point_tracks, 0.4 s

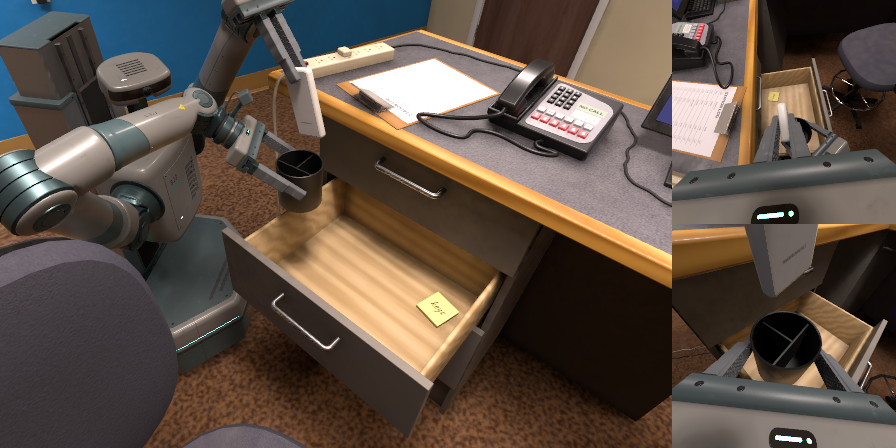R -77 -104 965, 78 47 41, -4 70 -72, 102. L -73 -287 827, 47 84 28, -63 54 -56, 15. Camera 908, 5 -72 -69
0: (253.9, 147.4, 0.916)
1: (302.7, 160.3, 1.009)
2: (297.5, 194.2, 0.921)
10: (264.3, 11.5, 0.794)
11: (290.4, 75.9, 0.817)
12: (303.0, 69.4, 0.837)

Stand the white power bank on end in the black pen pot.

0: (253.7, 147.4, 0.915)
1: (302.5, 160.7, 1.007)
2: (297.4, 193.6, 0.922)
10: (238.5, 42.5, 0.796)
11: (272.5, 102.0, 0.823)
12: (279.0, 97.9, 0.835)
